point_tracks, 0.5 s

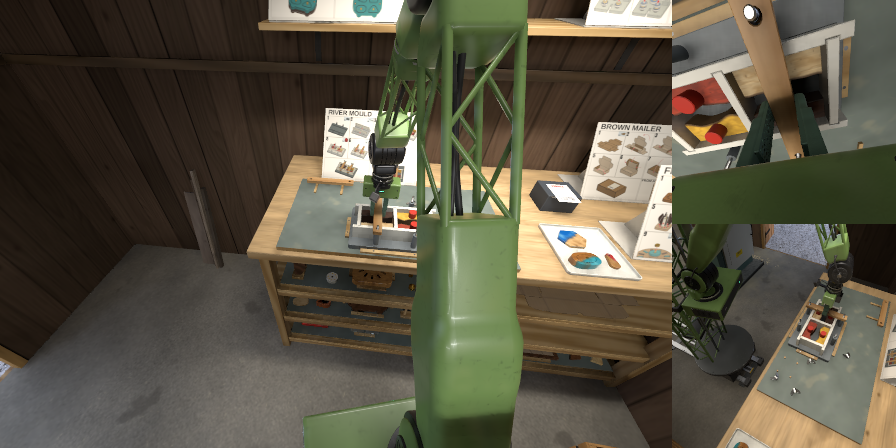R 141 -31 933, 0 74 67, -99 -9 10, 27. Base. Camera 1534, 0 -74 -67
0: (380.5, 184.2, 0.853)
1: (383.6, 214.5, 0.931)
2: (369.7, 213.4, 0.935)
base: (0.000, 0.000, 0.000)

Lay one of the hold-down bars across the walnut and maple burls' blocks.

0: (380.4, 185.0, 0.854)
1: (385.8, 215.3, 0.932)
2: (367.4, 213.8, 0.938)
